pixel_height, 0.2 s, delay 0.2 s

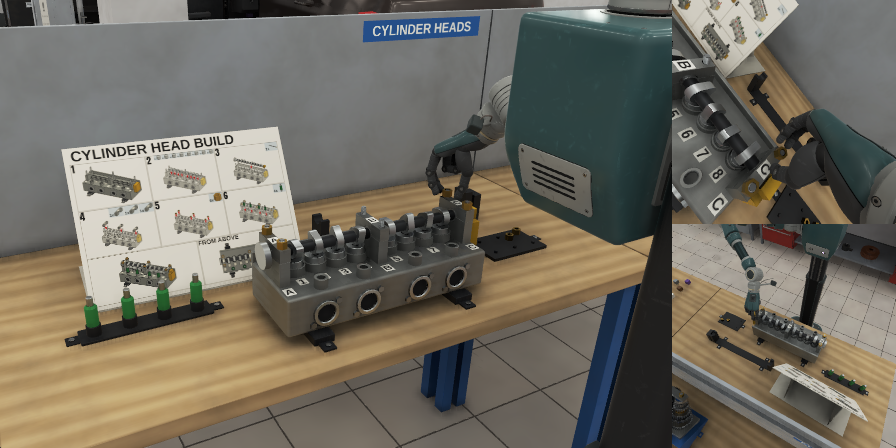R 236 465 1192, 0 100 0, -77 0 64, 30, tips 15 24 124, 24 69 125, 6 69 125, -10 40 66, -21 39 60. Base. Camera 640, 1 42 91, 100 -3 0

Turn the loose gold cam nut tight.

R447188177500474501499t500500500m500500500r500500499l501500499 B500500500
